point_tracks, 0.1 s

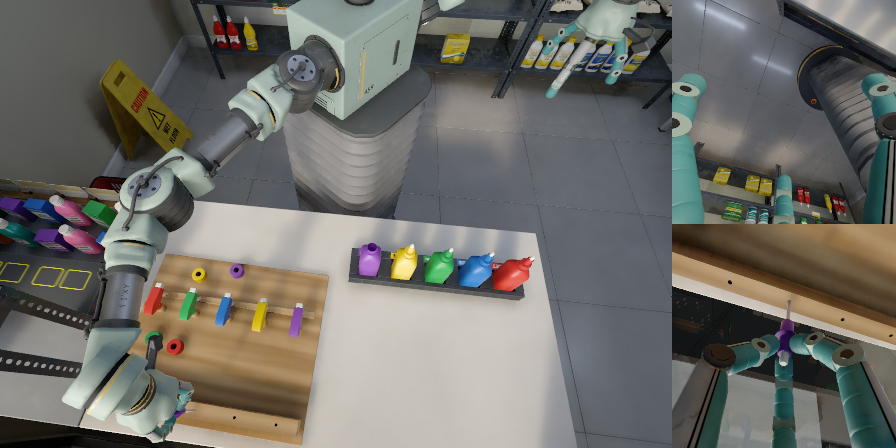R -311 351 619, -4 62 78, 94 30 -19, 12, tips 0 -13 147, 13 7 147, -12 7 147. L 498 -323 700, 1 48 88, -69 64 -34, 142, tips 0 82 147, 71 -41 147, -71 -41 147. Base. Camera 879, -1 -48 -88
0: (143.4, 396.7, 0.525)
1: (162.6, 406.6, 0.622)
2: (176.9, 413.5, 0.616)
3: (0.000, -0.013, 0.147)
4: (0.013, 0.007, 0.147)
5: (-0.012, 0.007, 0.147)
10: (610.2, 12.2, 0.595)
11: (551.6, 90.0, 0.672)
12: (586.0, 53.4, 0.727)
13: (0.000, 0.082, 0.147)
14: (0.071, -0.041, 0.147)
15: (-0.071, -0.041, 0.147)
base: (0.000, 0.000, 0.000)

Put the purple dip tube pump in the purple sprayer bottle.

0: (144.0, 396.4, 0.526)
1: (165.7, 407.6, 0.622)
2: (174.7, 411.9, 0.618)
3: (0.000, -0.008, 0.145)
4: (0.006, 0.003, 0.144)
5: (-0.005, 0.003, 0.143)
10: (610.1, 11.9, 0.595)
11: (551.6, 89.8, 0.672)
12: (586.0, 53.3, 0.727)
